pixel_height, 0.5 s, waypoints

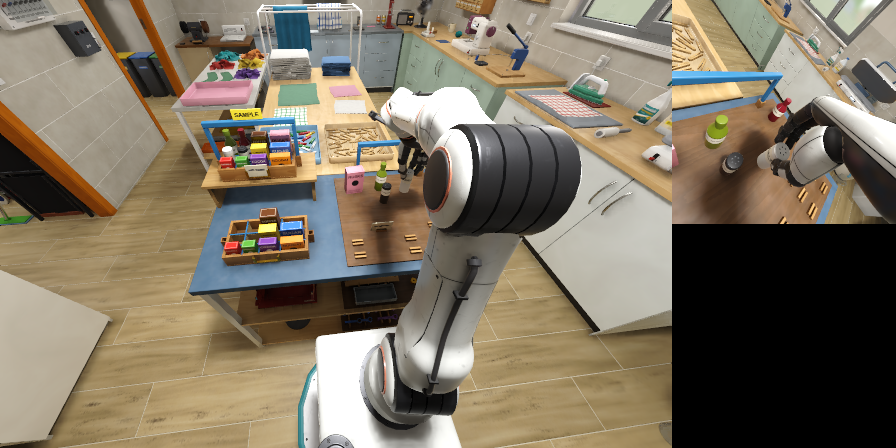R 264 496 669, 2 100 1, 81 -3 59, 28, tips 21 42 176, 34 91 178, 9 91 178, -14 60 80, -31 59 72. Base. Camera 686, 0 76 65, 100 0 0

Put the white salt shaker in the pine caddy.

R376175201499500501485t502519495i498490497m499492497r500500500l501500500 B500500500
